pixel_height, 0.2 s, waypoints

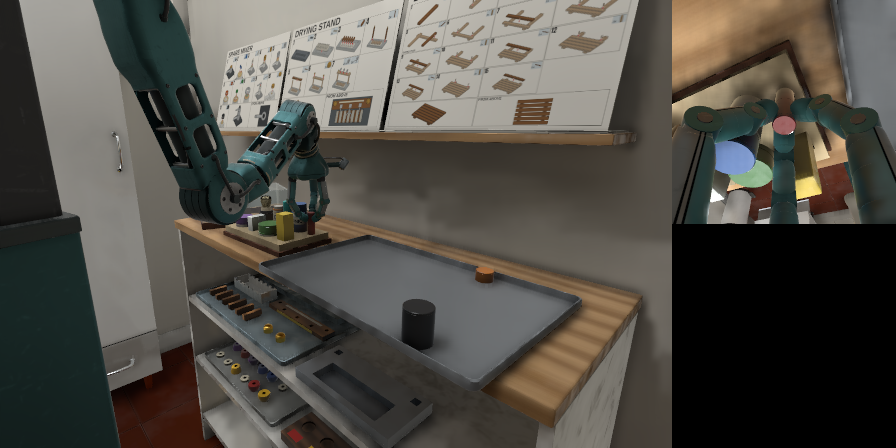R -65 213 895, 2 100 2, -18 2 -98, 11, tips 0 -14 151, 13 7 151, -11 6 151. Camera 287, 0 25 97, 100 1 0

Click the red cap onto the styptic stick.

R310217069499500501510t501526483i467479470m531483475
